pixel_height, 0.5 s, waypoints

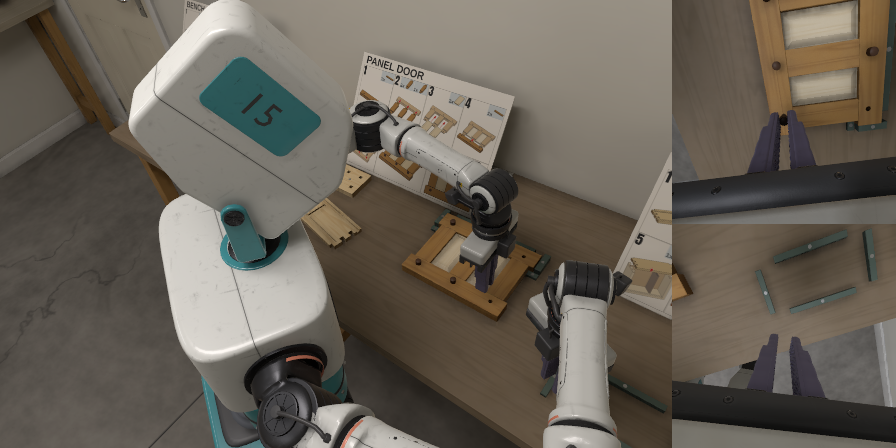R 226 857 400, 0 100 0, 39 0 -92, 18. L 162 917 643, -1 100 0, 65 0 76, 11. Base. Camera 994, -11 73 67, 99 15 0

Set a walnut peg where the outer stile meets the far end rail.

R554377138 L488286070499501498489 B500500500
